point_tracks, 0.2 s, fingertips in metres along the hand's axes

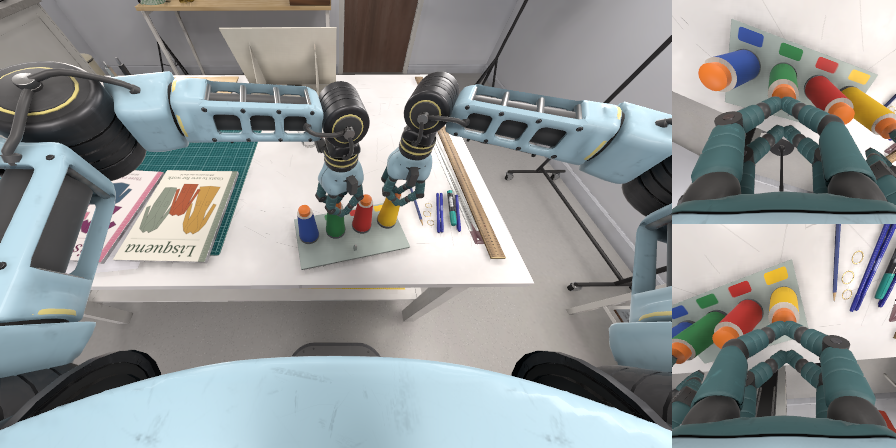R 146 -68 530, 0 52 85, 100 7 -5, 0, tips 19 -4 130, 19 6 130, -19 8 129, -19 -2 129. L 9 -43 513, 0 52 85, 87 -42 26, 0, tips 19 3 130, 19 -9 131, -19 -6 131, -19 6 131. Base. Head 0 57. Camera 557, 0 -54 -84
0: (411.2, 154.6, 0.428)
1: (392.4, 194.1, 0.530)
2: (400.9, 194.6, 0.529)
3 thumb: (0.019, -0.004, 0.130)
4 index: (0.019, 0.006, 0.130)
5 middle: (-0.019, 0.008, 0.129)
6 ring: (-0.019, -0.002, 0.129)
10: (339.9, 165.7, 0.411)
11: (342.6, 202.6, 0.516)
12: (335.1, 206.1, 0.511)
13 thumb: (0.019, 0.003, 0.130)
14 index: (0.019, -0.009, 0.131)
15 middle: (-0.019, -0.006, 0.131)
16 ring: (-0.019, 0.006, 0.131)
base: (0.000, 0.000, 0.000)
head: (0.001, 1.000)

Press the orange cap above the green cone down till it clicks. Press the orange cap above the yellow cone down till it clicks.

0: (422.9, 146.1, 0.404)
1: (400.6, 190.9, 0.504)
2: (409.3, 190.4, 0.505)
3 thumb: (0.019, 0.008, 0.122)
4 index: (0.019, -0.016, 0.116)
5 middle: (-0.019, -0.012, 0.117)
6 ring: (-0.019, 0.015, 0.117)
10: (334.3, 151.8, 0.398)
11: (339.1, 194.3, 0.500)
12: (330.7, 197.0, 0.496)
13 thumb: (0.019, 0.004, 0.130)
14 index: (0.019, -0.005, 0.130)
15 middle: (-0.019, -0.004, 0.129)
16 ring: (-0.019, 0.004, 0.129)
